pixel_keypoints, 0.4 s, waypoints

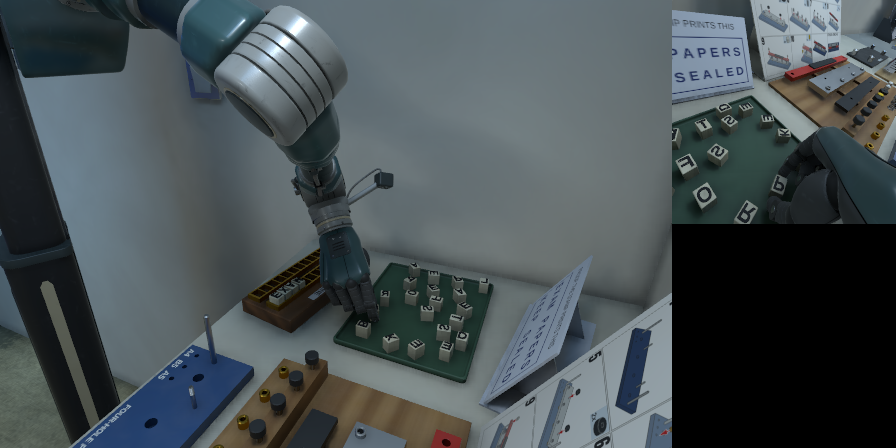R 60 136 701, 36 84 40, 0 43 -90, 12, tips 15 27 124, 15 66 125, 6 43 73, -10 40 66, -22 39 59. Base. Camera 439, -2 -91 -41

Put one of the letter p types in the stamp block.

R510532500535616495536629505t500505500i501492500m500500500r500500500l500500500 B500500500
